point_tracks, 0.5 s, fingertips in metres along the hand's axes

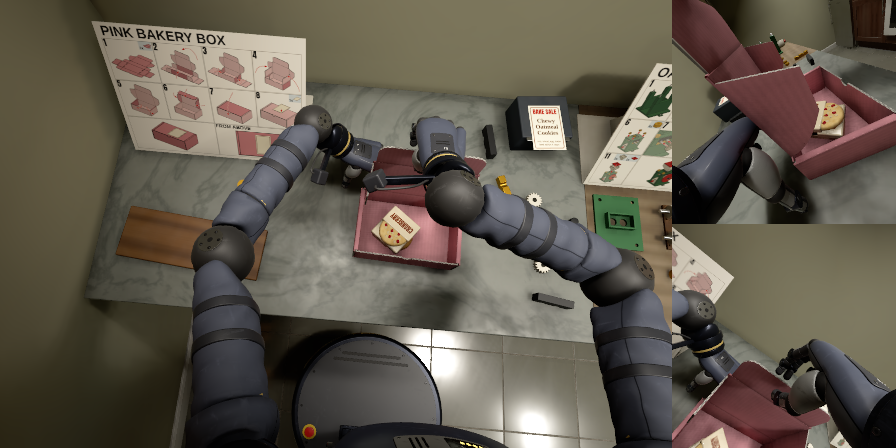R 145 -126 729, 1 6 100, 8 -100 6, 22, tips 15 28 125, 24 65 125, 6 65 125, -10 40 66, -21 40 59. L 81 -89 942, 11 43 90, -99 -3 14, 96, tips 15 12 122, 24 -105 125, 6 -106 125, -10 -40 66, -22 -39 59. Base. Camera 947, 1 -26 -97
0: (433.4, 132.5, 0.609)
1: (416.7, 162.9, 0.727)
2: (418.4, 139.5, 0.730)
3 thumb: (0.015, 0.028, 0.125)
4 index: (0.024, 0.065, 0.125)
5 middle: (0.006, 0.065, 0.125)
6 ring: (-0.010, 0.040, 0.066)
7 little: (-0.021, 0.040, 0.059)
10: (368.2, 153.4, 0.835)
11: (345.1, 183.5, 0.950)
12: (396.1, 184.5, 0.934)
13 thumb: (0.015, 0.012, 0.122)
14 index: (0.024, -0.105, 0.125)
15 middle: (0.006, -0.106, 0.125)
16 ring: (-0.010, -0.040, 0.066)
17 little: (-0.022, -0.039, 0.059)
base: (0.000, 0.000, 0.000)

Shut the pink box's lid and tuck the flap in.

0: (432.7, 134.4, 0.615)
1: (416.4, 161.5, 0.734)
2: (417.7, 143.5, 0.735)
3 thumb: (0.015, 0.034, 0.125)
4 index: (0.024, 0.060, 0.125)
5 middle: (0.006, 0.060, 0.125)
10: (368.2, 154.9, 0.835)
11: (345.1, 184.8, 0.950)
12: (396.1, 185.8, 0.934)
14 index: (0.024, -0.106, 0.124)
17 little: (-0.021, -0.039, 0.059)
